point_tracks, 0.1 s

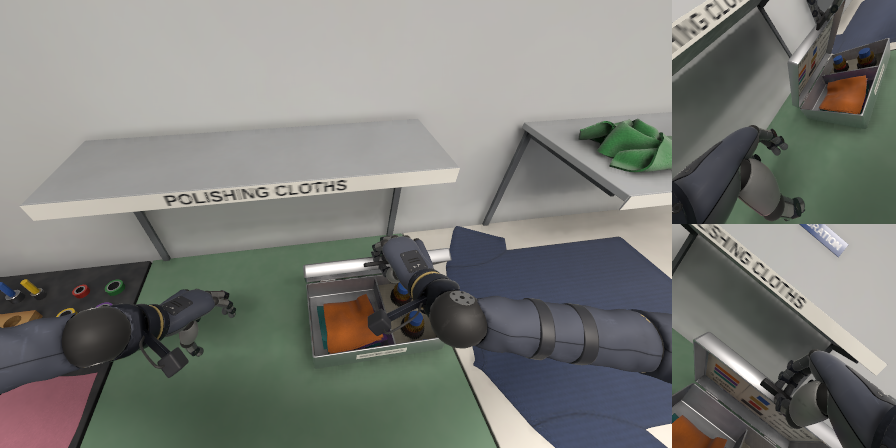R 94 81 600, -15 26 95, -24 -95 22, 3, tips 16 40 121, 23 59 124, 5 58 122, -10 40 62, -21 39 56. L -242 209 580, 4 68 74, -43 68 -60, 70, tips 15 -4 124, 24 -90 125, 6 -89 125, -10 -41 66, -21 -39 60. Head 0 43. Camera 722, 0 -73 -68
0: (403.4, 253.4, 0.485)
1: (382.8, 268.1, 0.597)
2: (379.8, 257.2, 0.602)
3: (0.016, 0.040, 0.121)
4: (0.023, 0.059, 0.124)
5: (0.005, 0.058, 0.122)
6: (-0.010, 0.040, 0.062)
7: (-0.021, 0.039, 0.056)
10: (187.3, 299.6, 0.491)
11: (196.4, 350.4, 0.553)
12: (227.3, 309.5, 0.607)
13: (0.015, -0.004, 0.124)
14: (0.024, -0.090, 0.125)
15: (0.006, -0.089, 0.125)
16: (-0.010, -0.041, 0.066)
17: (-0.021, -0.039, 0.060)
head: (0.000, 0.750)

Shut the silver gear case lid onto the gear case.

0: (406.6, 269.1, 0.479)
1: (384.0, 276.5, 0.594)
2: (381.5, 266.8, 0.597)
3: (0.017, 0.052, 0.117)
4: (0.022, 0.050, 0.122)
5: (0.006, 0.052, 0.121)
6: (-0.010, 0.040, 0.059)
7: (-0.021, 0.040, 0.054)
10: (187.1, 299.9, 0.491)
11: (196.2, 350.8, 0.552)
12: (227.2, 309.7, 0.606)
15: (0.006, -0.090, 0.125)
17: (-0.021, -0.039, 0.059)
